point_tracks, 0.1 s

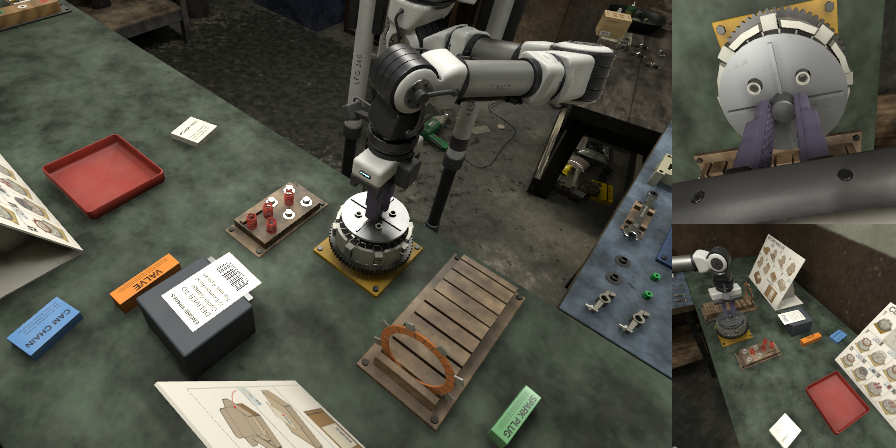R 66 -26 701, -7 67 74, 62 -55 56, 19. Base. Camera 610, 7 -67 -74
0: (389.3, 146.4, 0.612)
1: (369.7, 213.3, 0.690)
2: (383.7, 200.3, 0.712)
base: (0.000, 0.000, 0.000)

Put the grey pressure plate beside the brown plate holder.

0: (404.4, 136.7, 0.588)
1: (385.9, 204.0, 0.671)
2: (393.3, 197.0, 0.683)
